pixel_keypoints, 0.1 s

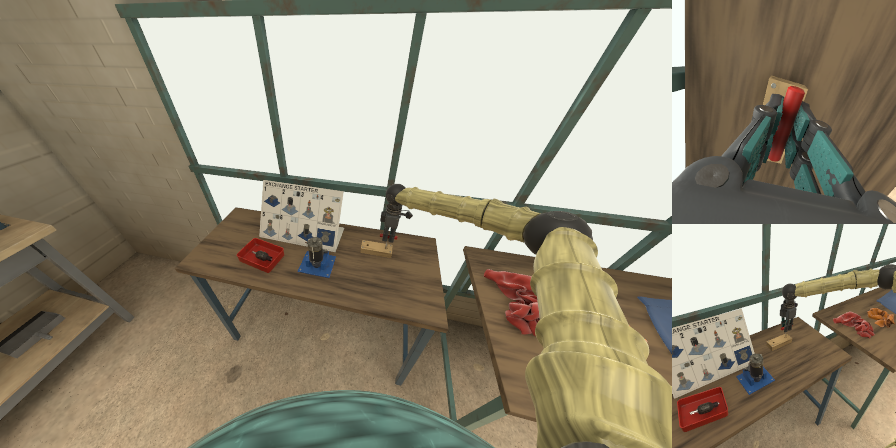R 245 59 1043, 1 77 64, -25 62 -74, 14. Camera 827, 0 -76 -64

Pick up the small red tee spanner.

R555486497551514492551518502
